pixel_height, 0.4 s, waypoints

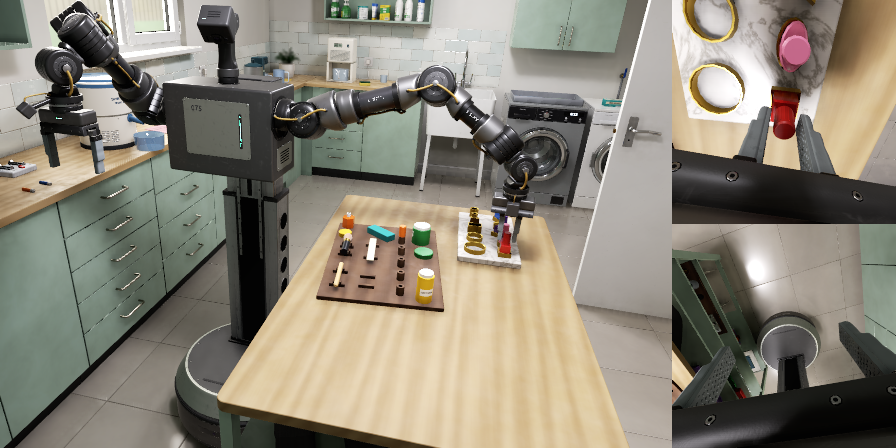R -561 341 1065, 0 100 0, -96 0 29, 110. L 506 584 1288, 0 100 0, 94 0 -34, 28. Base. Camera 665, 1 40 92, 100 -3 0

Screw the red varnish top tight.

R075164324 L506236080500487500488 B500500501
